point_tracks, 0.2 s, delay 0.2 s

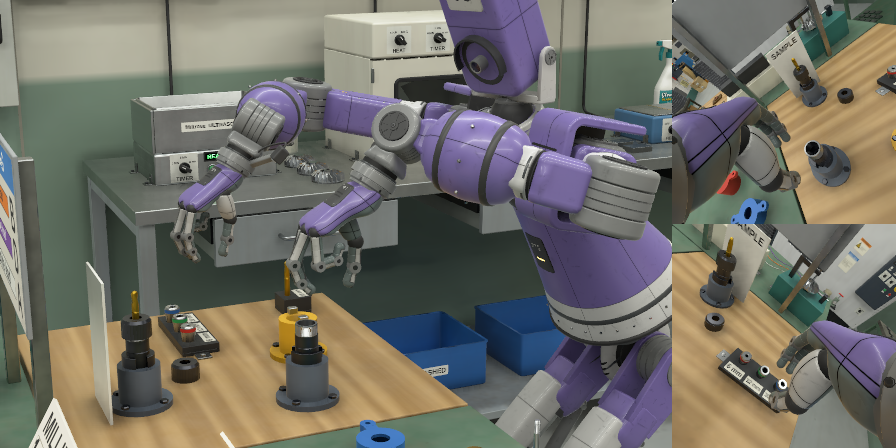R -207 44 1819, 2 97 26, -87 14 -47, 35, tips 15 22 124, 24 72 125, 6 72 125, -11 40 66. L -10 77 1521, 2 97 25, 93 -11 35, 43, tips 15 -18 124, 24 -76 125, 6 -76 125, -10 -40 67. Base. Camera 636, -1 -97 -25
0: (204.1, 177.7, 1.788)
1: (222.8, 247.4, 1.832)
2: (191.7, 252.5, 1.806)
3: (0.015, 0.022, 0.124)
4: (0.024, 0.072, 0.125)
5: (0.006, 0.072, 0.125)
6: (-0.011, 0.040, 0.066)
10: (325.3, 193.4, 1.490)
11: (349.0, 276.6, 1.531)
12: (305.4, 282.5, 1.510)
13: (0.015, -0.018, 0.124)
14: (0.024, -0.076, 0.125)
15: (0.006, -0.076, 0.125)
16: (-0.010, -0.040, 0.067)
base: (0.000, 0.000, 0.000)

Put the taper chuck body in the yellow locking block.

0: (167.9, 209.0, 1.813)
1: (187.3, 276.9, 1.857)
2: (156.1, 282.6, 1.830)
3: (0.015, 0.021, 0.124)
6: (-0.010, 0.040, 0.066)
10: (302.7, 218.7, 1.515)
11: (326.0, 300.2, 1.556)
12: (282.8, 306.0, 1.534)
14: (0.023, -0.076, 0.125)
15: (0.006, -0.077, 0.125)
16: (-0.010, -0.039, 0.066)
